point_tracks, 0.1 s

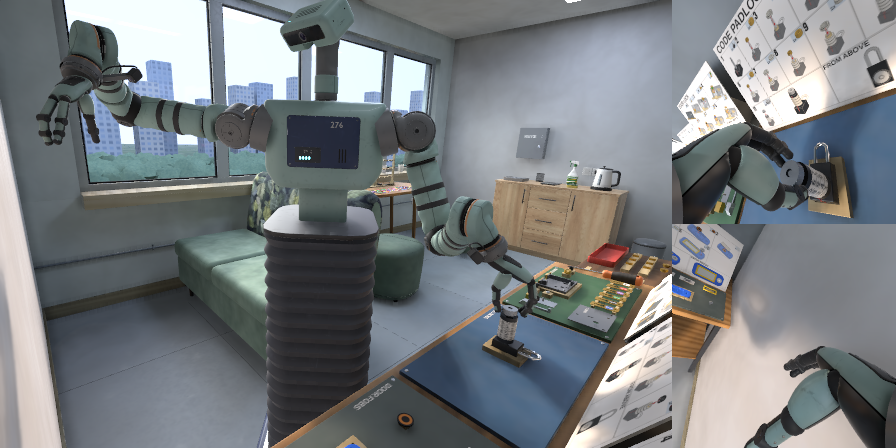R -472 -156 626, -3 97 25, -3 25 -97, 81, tips 13 -10 103, 18 89 104, 3 90 105. L 349 169 688, -4 97 25, -98 -8 16, 33, tips 13 -16 105, 20 -62 105, 5 -62 105. Base. Camera 421, 4 -97 -25
0: (64.9, 66.1, 0.596)
1: (95.1, 137.3, 0.675)
2: (52.9, 137.7, 0.577)
3: (0.013, -0.010, 0.103)
4: (0.018, 0.089, 0.104)
5: (0.003, 0.090, 0.105)
10: (520.4, 250.7, 0.657)
11: (495.9, 306.0, 0.692)
12: (524.2, 309.2, 0.683)
13: (0.013, -0.016, 0.105)
14: (0.020, -0.062, 0.105)
15: (0.005, -0.062, 0.105)
base: (0.000, 0.000, 0.000)

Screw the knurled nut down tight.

0: (65.1, 66.1, 0.596)
1: (95.3, 137.3, 0.675)
2: (53.1, 137.7, 0.577)
10: (520.2, 250.7, 0.657)
11: (497.4, 306.2, 0.691)
12: (522.5, 309.0, 0.684)
13: (0.013, -0.020, 0.105)
14: (0.020, -0.058, 0.105)
15: (0.006, -0.058, 0.105)
